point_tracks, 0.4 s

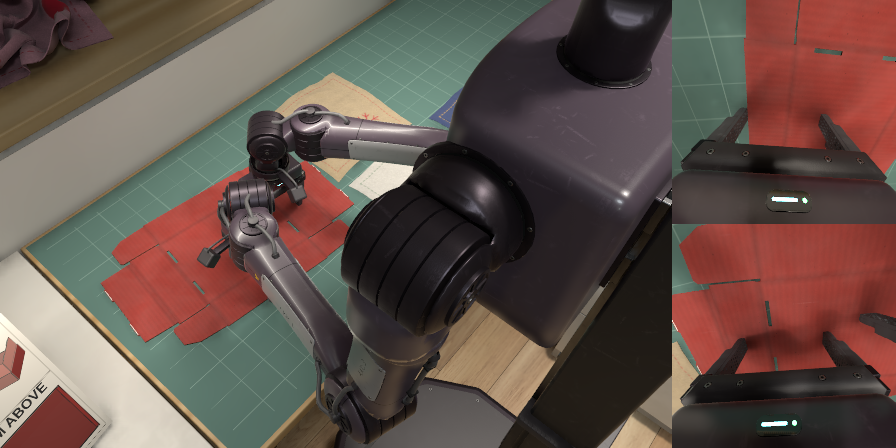R -121 -19 1231, -4 60 80, -75 51 -42, 110. L -146 87 1146, -7 58 81, -65 -64 40, 104. Base. Camera 979, 3 -61 -79
0: (269.1, 171.0, 1.135)
1: (298.2, 196.2, 1.258)
2: (244.3, 230.3, 1.203)
10: (250.1, 234.0, 1.048)
11: (232.3, 249.2, 1.171)
12: (274.3, 295.8, 1.121)
base: (0.000, 0.000, 0.000)

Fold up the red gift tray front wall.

0: (272.5, 180.7, 1.151)
1: (301.1, 205.5, 1.274)
2: (248.2, 239.6, 1.218)
10: (249.4, 233.9, 1.050)
11: (232.4, 249.9, 1.171)
12: (272.9, 295.0, 1.123)
